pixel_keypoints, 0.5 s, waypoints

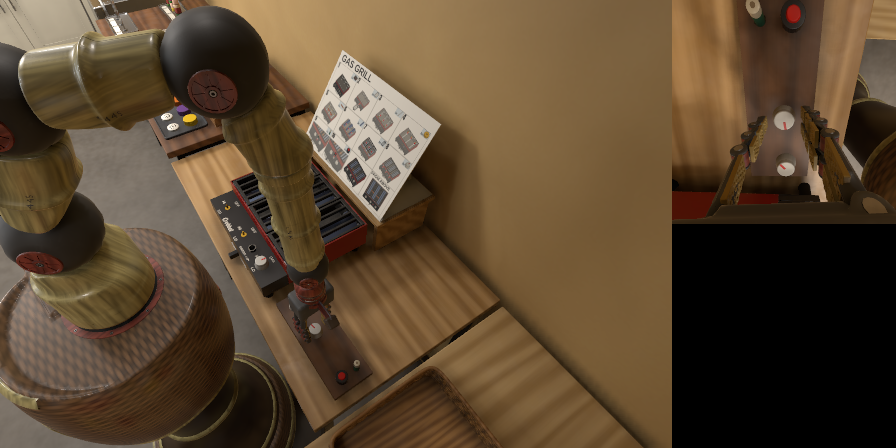R -53 253 939, 0 62 78, -80 47 -37, 50. Base. Camera 946, 0 -62 -78

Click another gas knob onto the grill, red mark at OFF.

R475621513485646507471660517 B500500500
